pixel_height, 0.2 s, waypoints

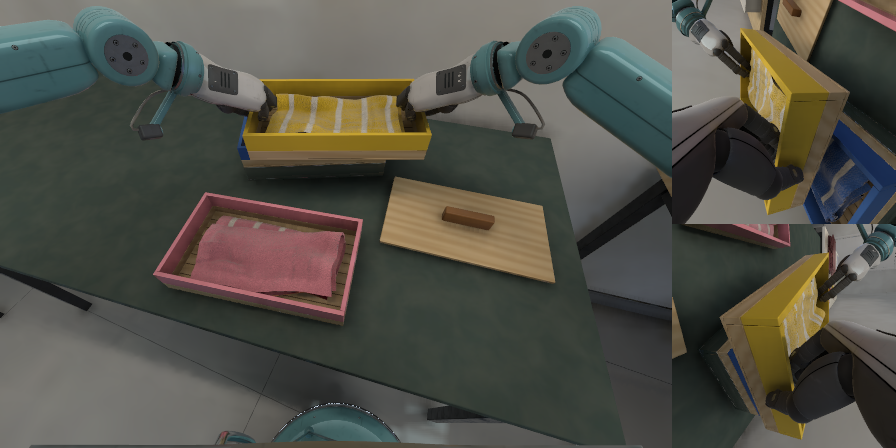R 150 309 466, 0 77 64, -100 1 -1, 1, tips 14 38 124, 21 53 126, 4 54 125. L -146 308 466, 0 77 64, -100 0 0, 1, tips 16 -37 124, 22 -53 126, 5 -54 126. Base. Head 0 55. Camera 468, 0 82 57, 100 0 0

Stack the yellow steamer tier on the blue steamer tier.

R417111161500500500499t499521491i499480490m500493496 L255112160500500500499t500478490i497518492m500510495 B503501502
